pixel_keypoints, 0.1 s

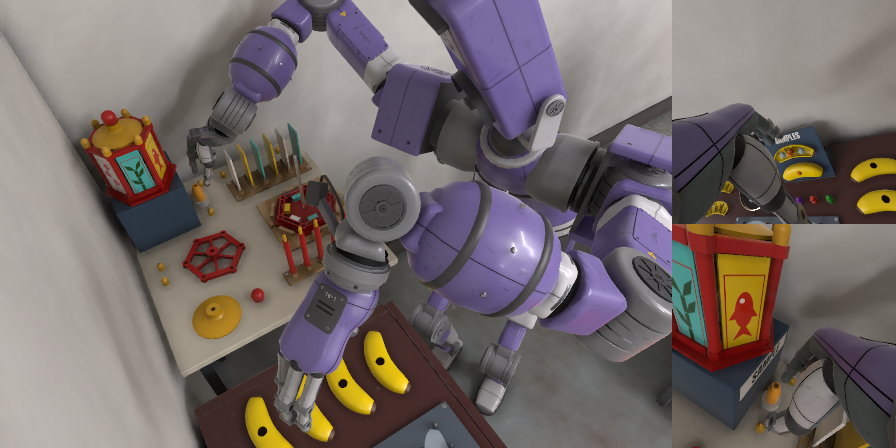R -305 -114 1088, -17 80 58, -63 -54 56, 26, tips 15 18 125, 15 73 126, 6 44 73, -10 40 67. L -18 163 552, 8 66 75, 61 -63 48, 96, tips 15 12 123, 21 -106 124, 4 -106 125, -13 -107 122. Base. Camera 1632, -8 -66 -75

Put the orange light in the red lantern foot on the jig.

R365365532362439534359423533t500501500i500501500m500500500r500500500 L470628500 B500500500
